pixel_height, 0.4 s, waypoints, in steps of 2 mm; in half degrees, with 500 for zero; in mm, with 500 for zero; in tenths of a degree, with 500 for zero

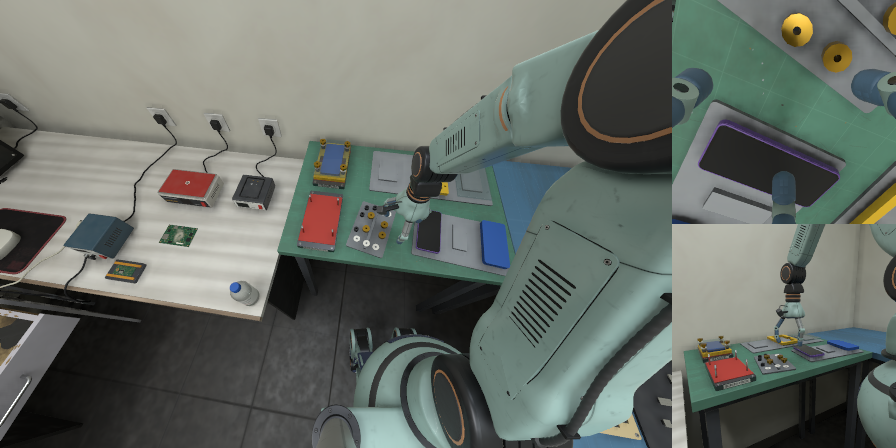R 199 592 331, -1 100 1, 24 0 97, 94, tips 0 -56 147, 47 27 147, -47 27 147. Base. Camera 1503, 0 87 49, 100 0 0

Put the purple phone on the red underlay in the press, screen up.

R432232442499503499504t500499500i502502500m497501500
